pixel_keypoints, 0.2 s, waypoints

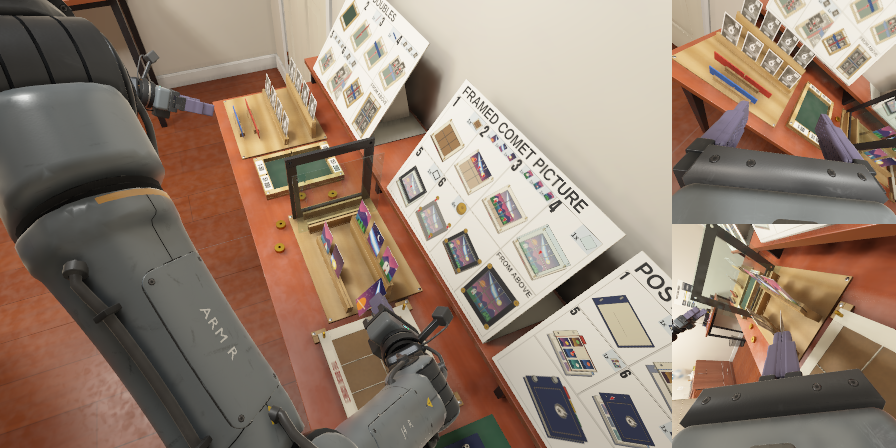R 83 153 790, -18 -38 91, 73 57 38, 0. L -352 -306 1059, 76 4 65, 59 35 -72, 94. Base. Camera 807, -1 -62 -78

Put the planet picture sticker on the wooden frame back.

R568676485544617493551631494 L317308500 B500500500
